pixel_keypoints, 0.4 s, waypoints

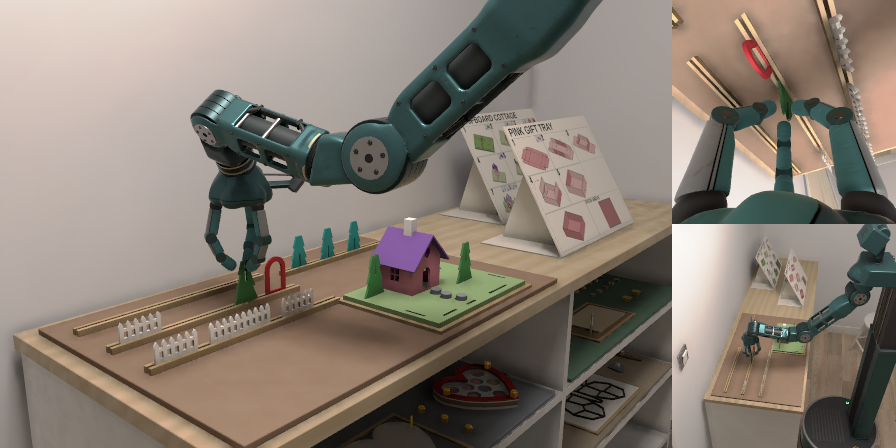R -149 58 1077, 1 97 23, -22 23 -95, 22, tips 0 -19 152, 17 10 152, -17 10 152. Base. Camera 1193, -1 -97 -23

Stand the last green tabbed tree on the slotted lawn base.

R404450502411555495405561508t500507500i493496500m507496500 B500500500
